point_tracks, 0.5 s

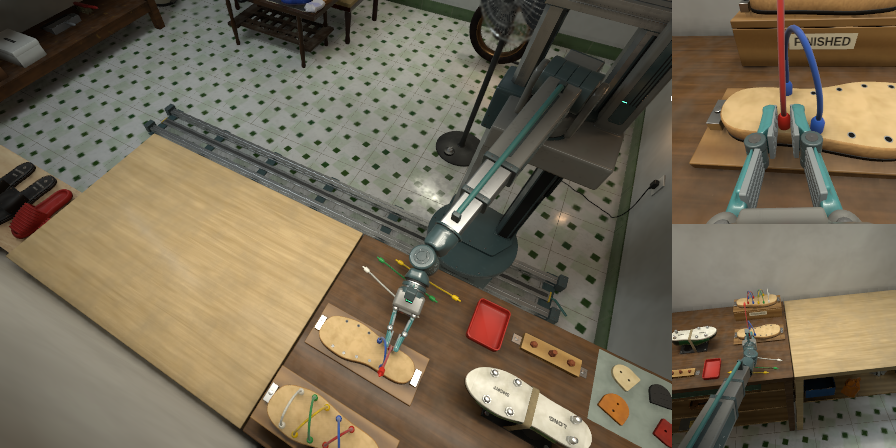R 140 297 872, -41 88 -24, -90 -36 24, 12. Base. Camera 947, -1 -54 -84
0: (408.7, 297.6, 0.902)
1: (397.4, 345.4, 0.868)
2: (385.4, 339.8, 0.876)
base: (0.000, 0.000, 0.000)

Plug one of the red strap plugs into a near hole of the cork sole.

0: (408.7, 297.6, 0.902)
1: (400.3, 346.7, 0.867)
2: (382.5, 338.5, 0.878)
